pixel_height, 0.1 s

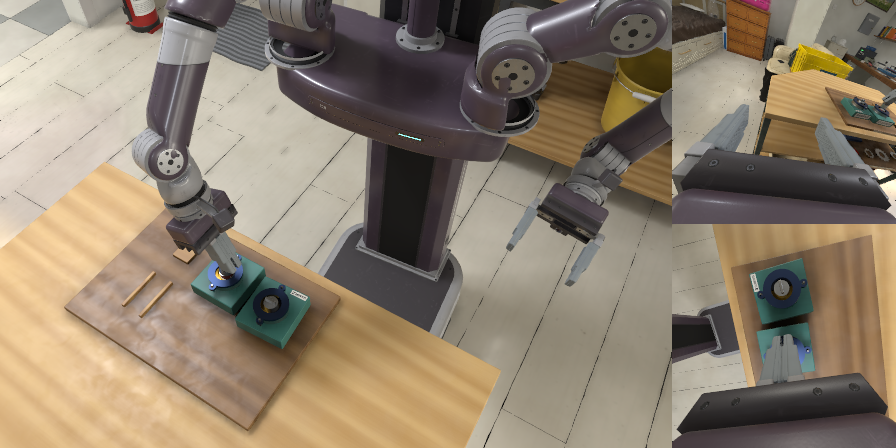R -183 774 519, 30 94 -18, -53 0 -85, 3. L 322 756 509, -58 24 -77, -81 -12 57, 94. Base. Camera 876, -1 79 61, 100 1 0

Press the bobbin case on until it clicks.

R228261102500500500498 L542258120500500500500 B500500500
